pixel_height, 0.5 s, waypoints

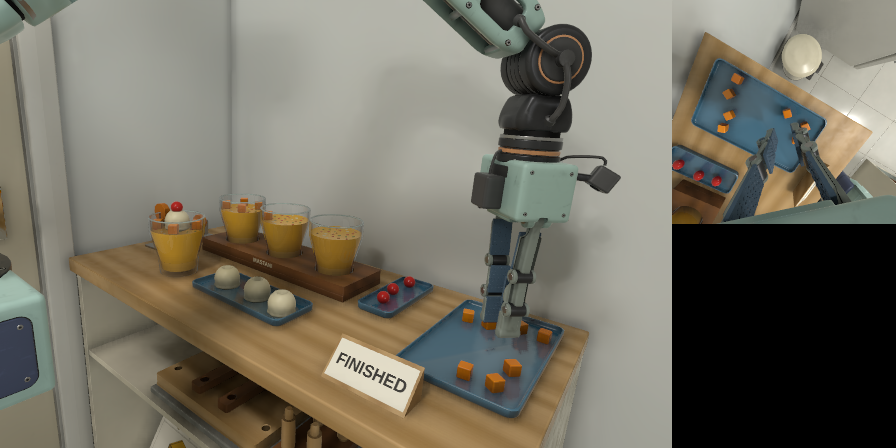R 210 218 469, 0 100 0, 13 0 -99, 26. Base. Camera 298, 1 25 97, 100 -6 0

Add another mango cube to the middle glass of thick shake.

R511319076500500499500 B500500500
